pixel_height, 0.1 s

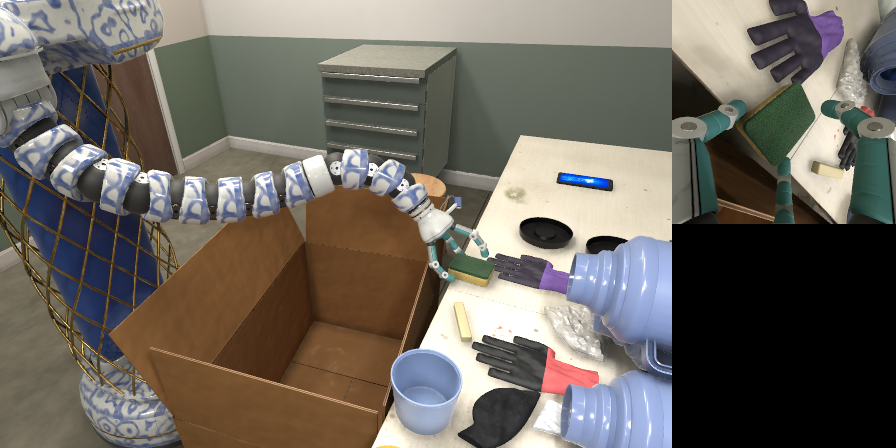R 275 643 846, 61 71 -36, -13 -35 -93, 94, tips 0 -55 146, 47 27 146, -47 27 146. Camera 680, -3 52 85, 100 6 0

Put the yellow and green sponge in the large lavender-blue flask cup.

R463259037500503500478t500511500i489494500m510494500
